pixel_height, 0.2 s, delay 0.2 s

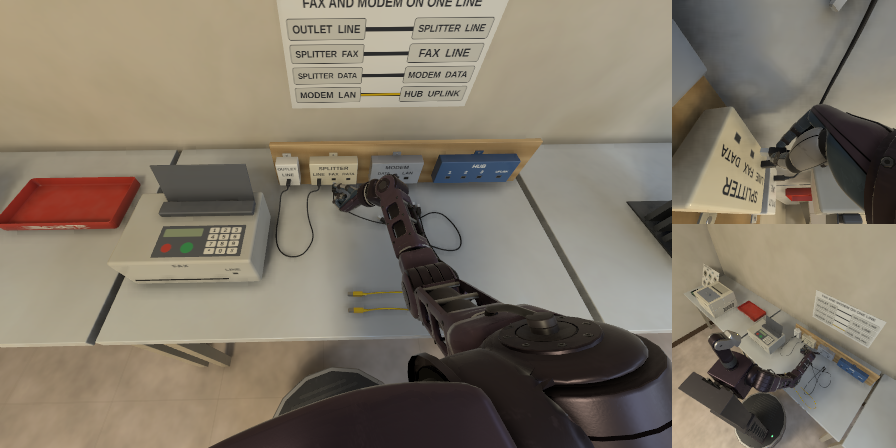R -1 595 536, -70 9 71, -19 93 -30, 1, tips 12 29 105, 13 48 106, 5 37 56, -8 33 51, -18 34 46. Base. Head -19 55. Camera 655, 0 82 57, 100 0 0

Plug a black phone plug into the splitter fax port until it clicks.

R335186059507497487499t501507498i501493498m500500500r500501499l500500500 B500500500
